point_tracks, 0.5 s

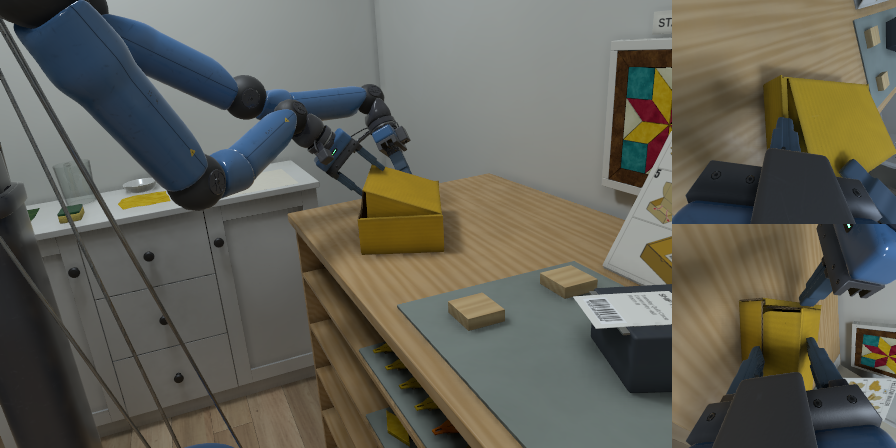R 74 -104 1183, 77 55 33, 62 -77 -15, 62. L 169 -114 1250, 38 89 -25, -39 -9 -91, 0. Base. Camera 419, -10 -94 -33
0: (326.9, 145.4, 1.144)
1: (356.5, 191.1, 1.189)
2: (379.1, 162.8, 1.176)
10: (385.0, 133.2, 1.280)
11: (404.1, 174.7, 1.241)
12: (406.4, 176.2, 1.259)
base: (0.000, 0.000, 0.000)

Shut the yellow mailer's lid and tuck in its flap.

0: (323.1, 167.2, 1.159)
1: (353.0, 211.3, 1.203)
2: (374.9, 183.5, 1.191)
10: (385.7, 139.7, 1.283)
11: (404.3, 181.8, 1.245)
12: (406.5, 183.1, 1.263)
